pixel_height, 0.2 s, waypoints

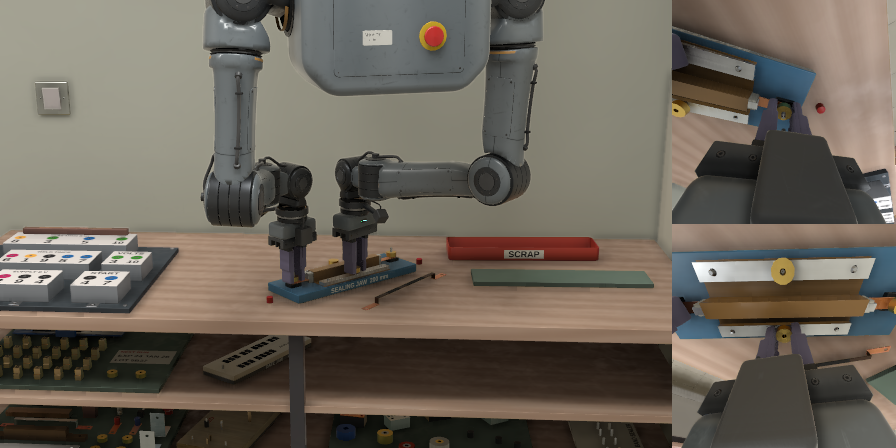R 37 666 2060, 0 100 0, 67 0 75, 22. L -96 667 2001, 0 100 0, -72 0 -70, 20. Base. Camera 713, 0 27 96, 100 1 0

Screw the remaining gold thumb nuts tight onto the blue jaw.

R353265047501556500479 L292274046500555500480 B500500500
